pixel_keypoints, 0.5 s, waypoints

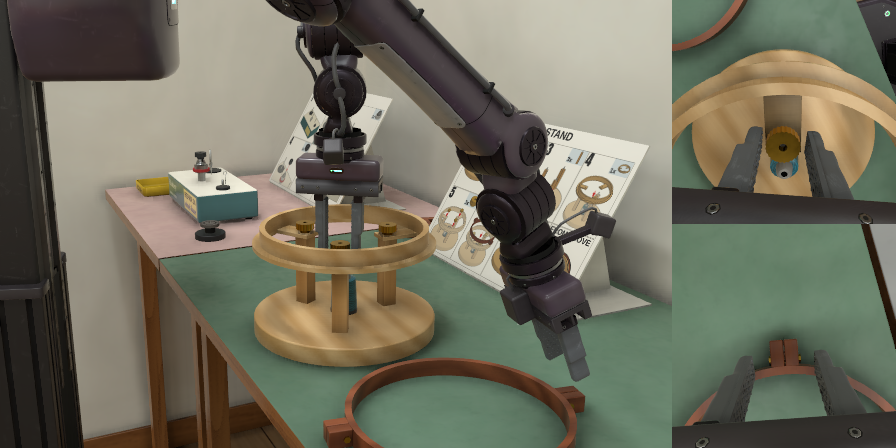R 271 159 915, 36 86 35, 26 27 -93, 48. L 5 27 1058, 0 96 28, -98 -6 18, 34. Base. Camera 471, 0 -96 -27

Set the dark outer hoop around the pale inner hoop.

R699571500 L503399500490535476514520524 B500500500
